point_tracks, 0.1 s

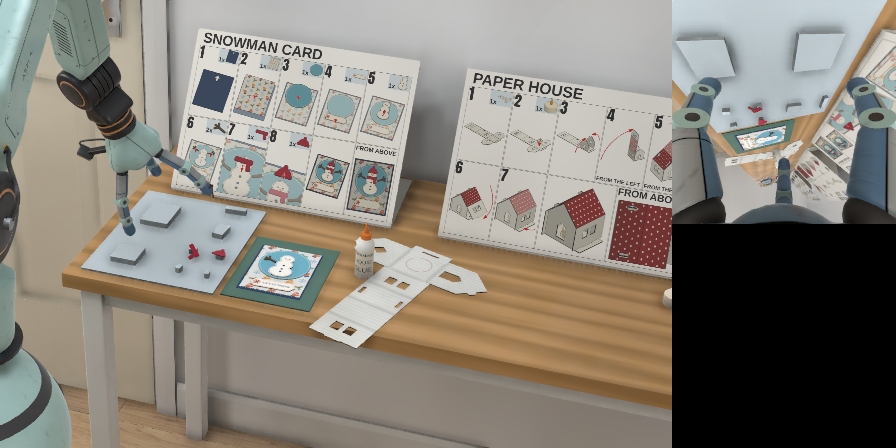R -289 -49 1876, 36 70 62, 62 -67 39, 142, tips 0 -82 146, 71 41 146, -71 41 146. Base. Camera 1014, 5 -86 -50
0: (128.5, 140.9, 1.801)
1: (128.7, 226.7, 1.844)
2: (195.0, 162.3, 1.908)
3: (0.000, -0.082, 0.146)
4: (0.071, 0.041, 0.146)
5: (-0.071, 0.041, 0.146)
base: (0.000, 0.000, 0.000)

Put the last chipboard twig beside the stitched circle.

0: (109.5, 139.7, 1.806)
1: (115.7, 225.1, 1.850)
2: (179.5, 157.3, 1.910)
5: (-0.071, 0.042, 0.146)
